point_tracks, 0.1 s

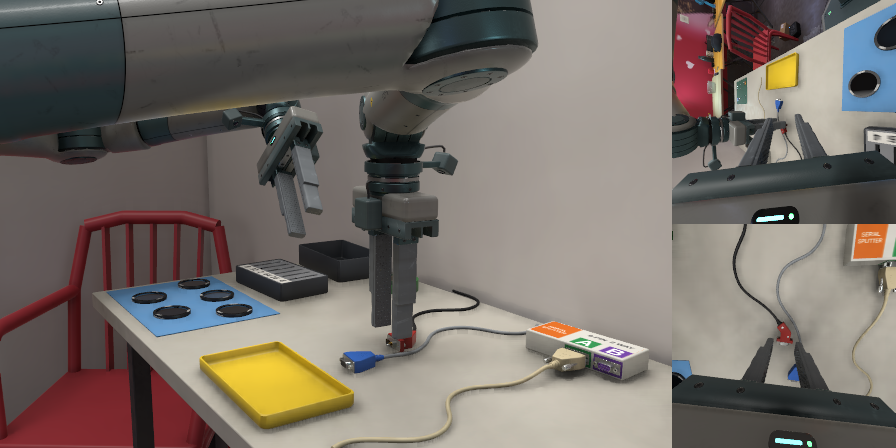R 69 123 840, 0 98 17, 44 16 -88, 40. L -45 -9 944, 20 75 -63, -48 64 60, 41. Camera 1082, 0 -98 -17
0: (391.7, 226.8, 0.819)
1: (378.5, 314.6, 0.866)
2: (403.1, 328.2, 0.813)
10: (289.4, 157.7, 1.019)
11: (293.7, 230.1, 0.962)
12: (313.2, 202.2, 0.925)

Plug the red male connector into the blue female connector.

0: (391.9, 240.1, 0.821)
1: (378.9, 326.9, 0.868)
2: (403.4, 341.3, 0.815)
